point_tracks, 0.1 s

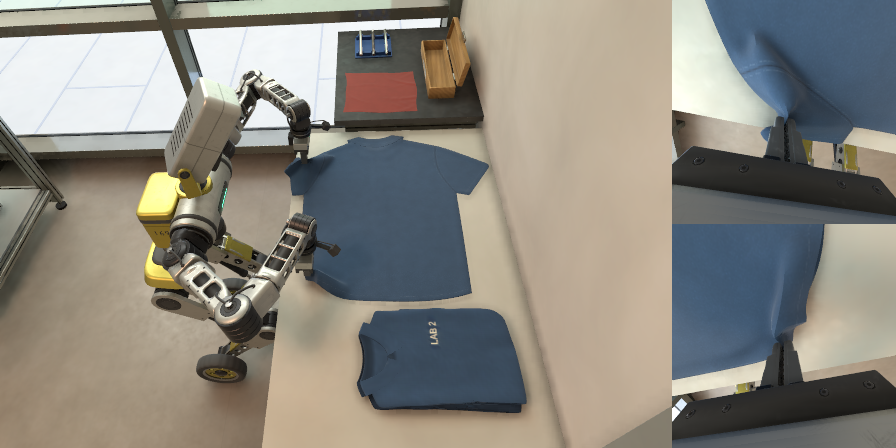R -84 136 1326, 1 62 79, -3 78 -62, 3. L -110 -227 1599, 3 62 78, -3 79 -62, 3. Base. Camera 1959, -6 -62 -78
0: (303.7, 245.7, 1.232)
1: (306.6, 266.3, 1.334)
2: (306.0, 273.1, 1.319)
10: (300.4, 131.8, 1.505)
11: (303.3, 160.6, 1.592)
12: (303.8, 156.0, 1.606)
base: (0.000, 0.000, 0.000)

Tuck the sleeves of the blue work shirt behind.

0: (307.5, 243.1, 1.222)
1: (309.2, 264.4, 1.323)
2: (308.7, 270.6, 1.309)
10: (304.1, 127.6, 1.491)
11: (306.5, 156.7, 1.579)
12: (306.9, 152.6, 1.591)
